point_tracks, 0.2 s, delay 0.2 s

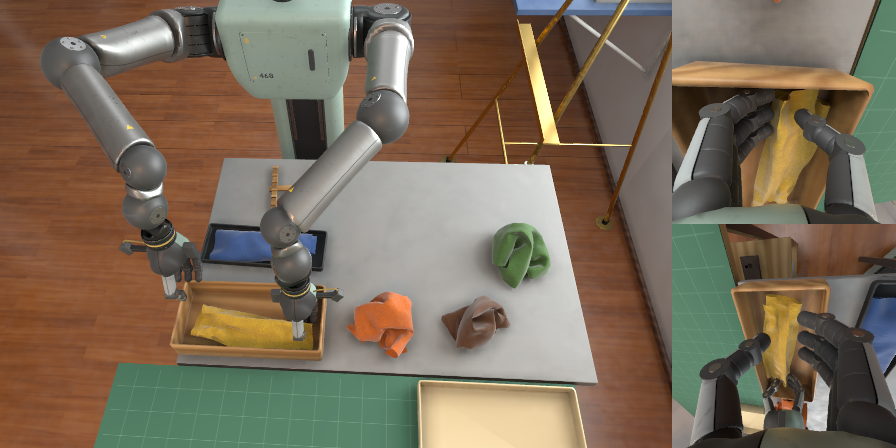R -321 129 1051, 7 68 73, 5 -74 67, 30, tips 0 -24 145, 23 23 147, 0 23 147, -23 23 147. L -75 226 1111, 4 66 75, -6 75 -66, 21, tips 0 21 145, 23 -19 147, 0 -18 146, -23 -19 146. Base. Camera 1870, -4 -54 -84
0: (165.1, 247.7, 0.963)
1: (180.3, 293.7, 1.034)
2: (186.4, 274.5, 1.067)
3: (0.000, -0.024, 0.145)
4: (0.023, 0.023, 0.147)
5: (0.000, 0.023, 0.147)
6: (-0.023, 0.023, 0.147)
10: (296.3, 294.2, 1.021)
11: (300.5, 332.3, 1.097)
12: (302.4, 316.0, 1.125)
13: (0.000, 0.021, 0.145)
14: (0.023, -0.019, 0.147)
15: (0.000, -0.018, 0.146)
16: (-0.023, -0.019, 0.146)
base: (0.000, 0.000, 0.000)

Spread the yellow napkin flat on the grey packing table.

0: (165.0, 247.7, 0.963)
1: (180.3, 293.8, 1.034)
2: (186.4, 274.5, 1.067)
10: (296.1, 294.3, 1.022)
11: (300.5, 331.6, 1.100)
12: (302.2, 316.9, 1.124)
13: (0.000, 0.017, 0.145)
14: (0.023, -0.015, 0.147)
15: (0.000, -0.016, 0.146)
16: (-0.023, -0.016, 0.146)
